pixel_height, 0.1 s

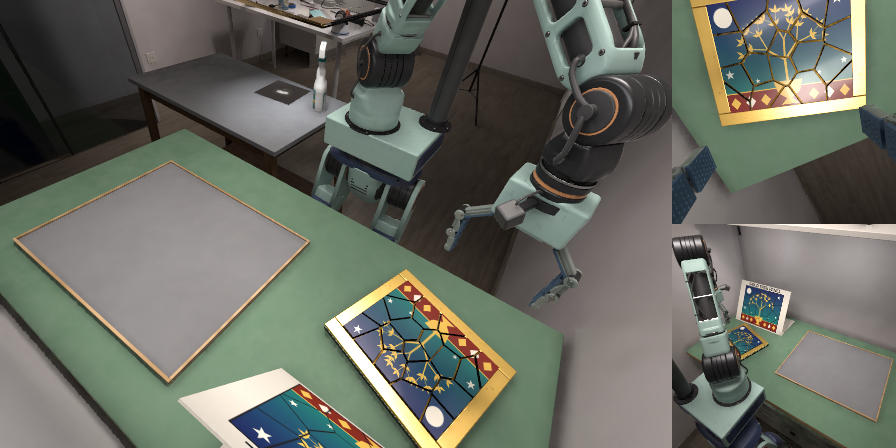R 296 396 303, 0 100 0, -71 0 70, 138. Base. Camera 628, 8 71 70, 99 -11 0

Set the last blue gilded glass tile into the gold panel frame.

done
